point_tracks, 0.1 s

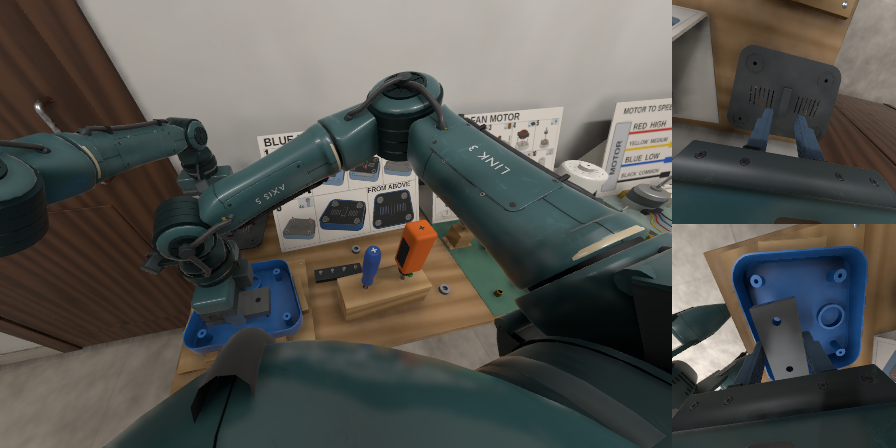R -181 151 420, 0 70 72, -21 -70 68, 50. L -305 -36 603, -1 69 72, -98 14 -15, 32. Base. Head -19 46. Camera 501, 0 -70 -72
0: (213.6, 268.0, 0.334)
1: (237.0, 322.1, 0.396)
2: (240.0, 286.8, 0.444)
10: (203.2, 171.2, 0.517)
11: (211.6, 210.7, 0.599)
12: (231.8, 208.2, 0.607)
base: (0.000, 0.000, 0.000)
head: (-0.338, 0.799)

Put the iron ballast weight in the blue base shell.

0: (215.5, 270.5, 0.339)
1: (238.3, 320.4, 0.405)
2: (240.7, 291.4, 0.444)
10: (203.4, 171.2, 0.517)
11: (211.8, 210.7, 0.600)
12: (232.0, 208.2, 0.607)
head: (-0.336, 0.798)
